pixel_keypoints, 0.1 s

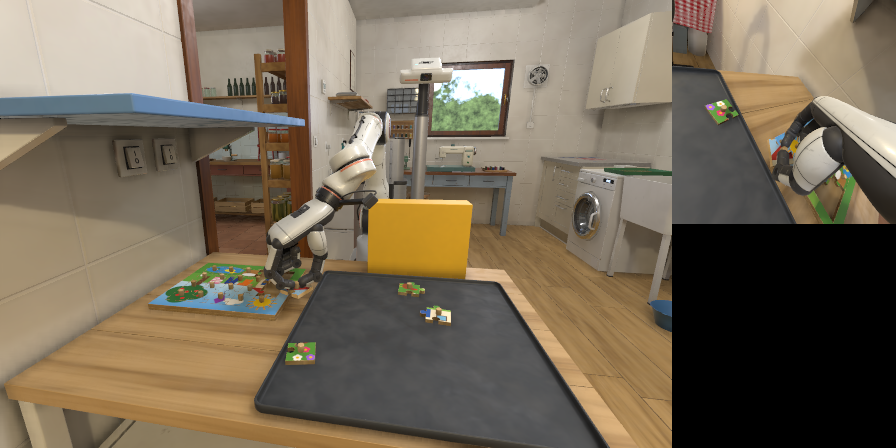R -87 138 710, -4 97 24, -92 6 -40, 0, tips 25 51 154, 26 79 156, 9 64 89, -15 61 79, -31 59 72. Base. Camera 377, -1 -97 -26

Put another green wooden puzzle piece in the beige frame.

R459521503t501507497i501493497m500500500r500500500l501500500 B500500500
